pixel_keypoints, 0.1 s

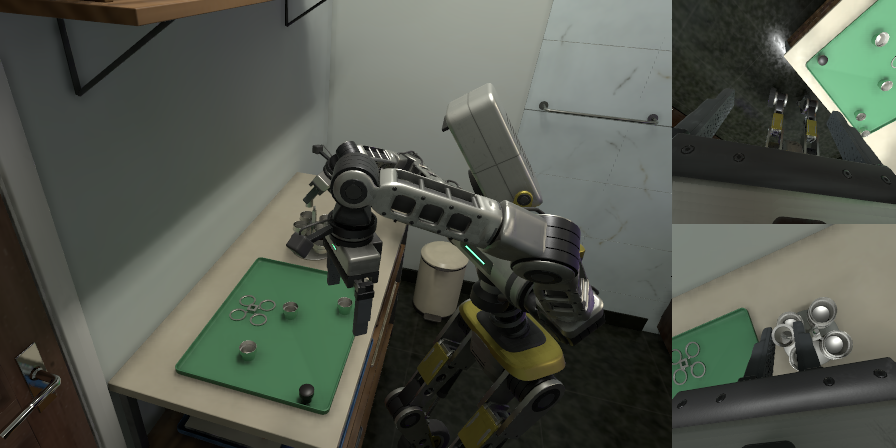R -81 -83 1390, -57 54 63, 44 -45 78, 23. L 16 120 704, -5 85 52, -33 -50 80, 110. Base. Camera 869, 5 -85 -52

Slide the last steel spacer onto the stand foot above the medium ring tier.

R499422522475458526480453520 L514517500 B500500500
